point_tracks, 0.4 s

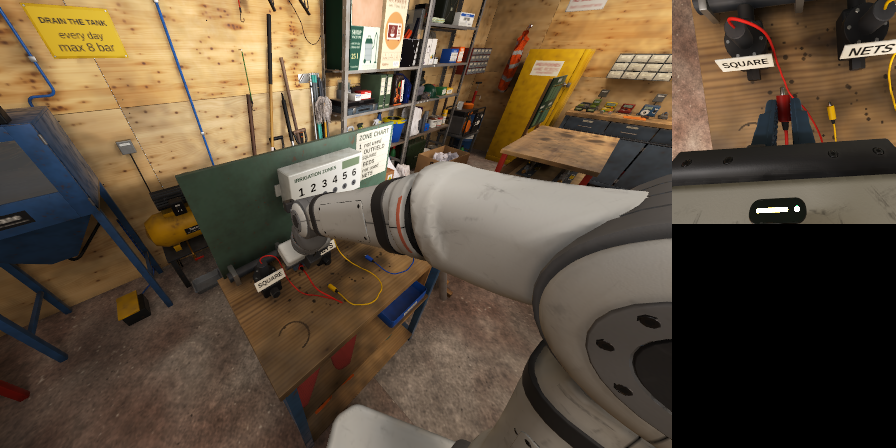R -97 102 582, -27 52 81, 77 -38 50, 14. Base. Head 18 38. Camera 1482, 0 -79 -61
0: (305.0, 241.2, 0.485)
1: (292.1, 265.5, 0.574)
2: (303.2, 259.4, 0.590)
base: (0.000, 0.000, 0.000)
head: (0.311, 0.659)

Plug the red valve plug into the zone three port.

0: (334.1, 209.8, 0.525)
1: (319.6, 235.9, 0.617)
2: (325.5, 232.8, 0.627)
